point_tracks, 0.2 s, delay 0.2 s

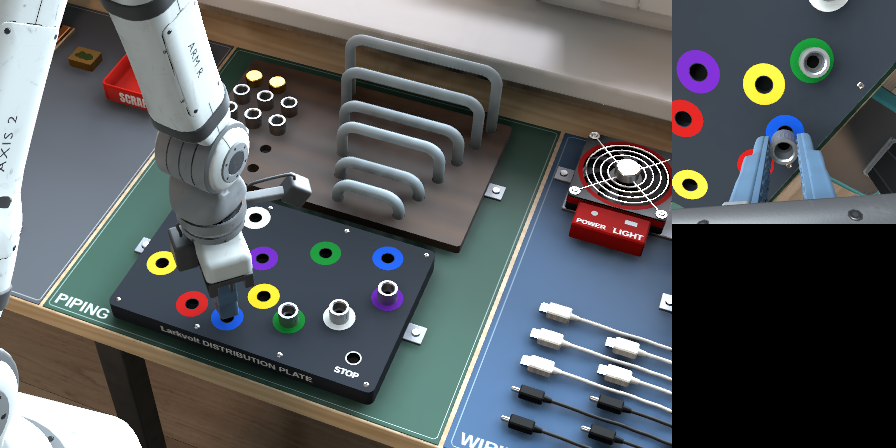R -121 79 1131, 1 67 74, 34 70 -63, 21. Camera 939, -1 -67 -74
0: (212.3, 221.5, 1.042)
1: (218.0, 282.0, 1.144)
2: (228.3, 309.7, 1.118)

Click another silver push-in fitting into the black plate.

0: (212.6, 227.3, 1.047)
1: (220.8, 293.9, 1.142)
2: (225.8, 307.5, 1.130)
